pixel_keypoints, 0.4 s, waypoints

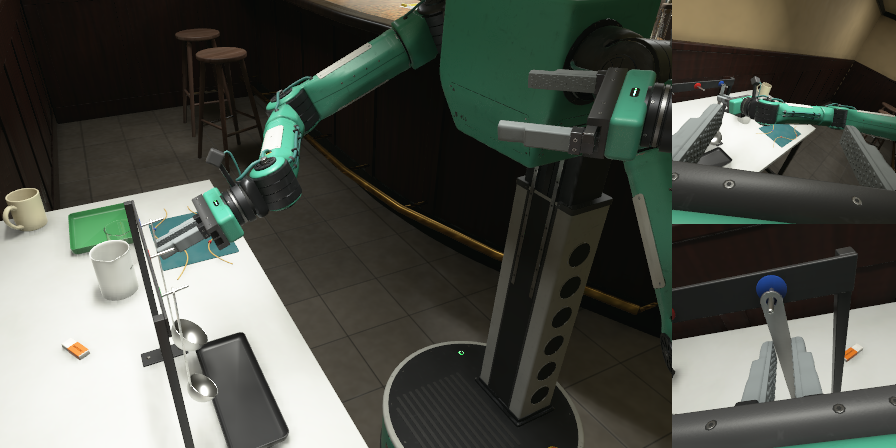R -278 37 850, -85 50 -16, -43 -46 78, 15. L 215 -136 595, -85 -21 49, 50 -62 60, 110. Camera 749, -1 -85 -52

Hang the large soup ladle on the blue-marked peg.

R394479500333550484326518516 L806336500702281500670364500
